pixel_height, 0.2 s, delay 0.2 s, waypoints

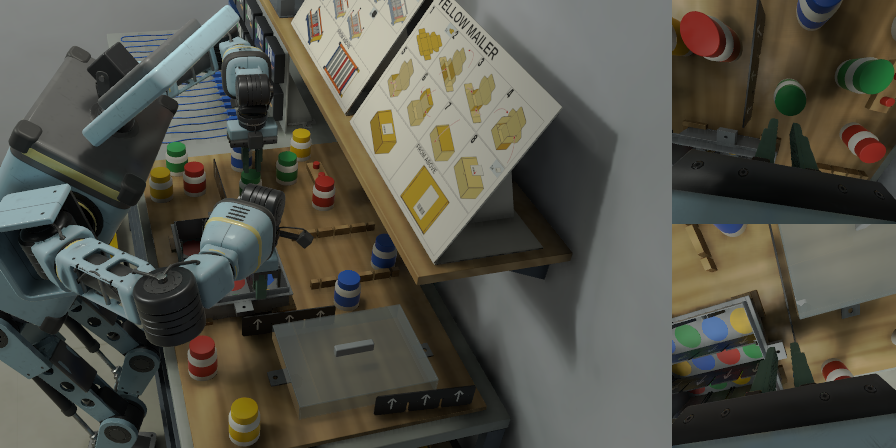R -69 1083 1148, 0 100 0, 26 0 -97, 19. L -120 1078 1566, 0 100 0, 96 0 29, 18. Base. Camera 1208, 5 62 78, 100 -8 0

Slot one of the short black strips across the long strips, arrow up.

R262309080500500500500 L251166129499500500500 B499500500
